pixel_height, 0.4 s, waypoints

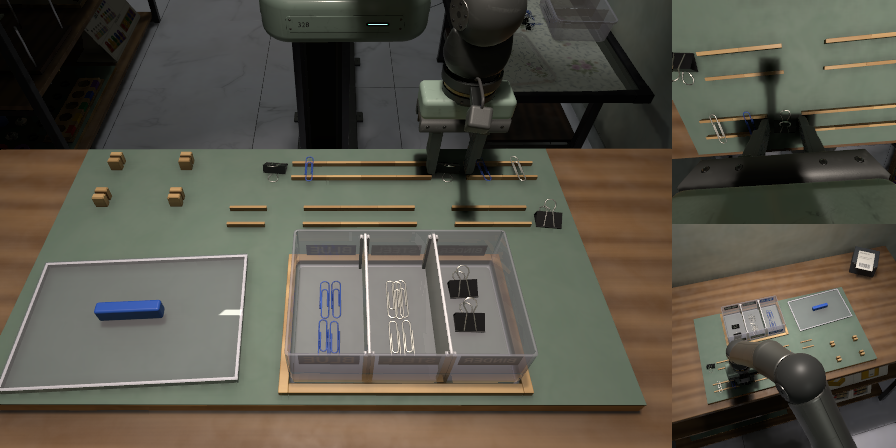R 157 480 508, 0 100 0, -100 0 0, 41. Camera 519, 0 77 64, 100 0 0

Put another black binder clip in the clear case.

R449164035
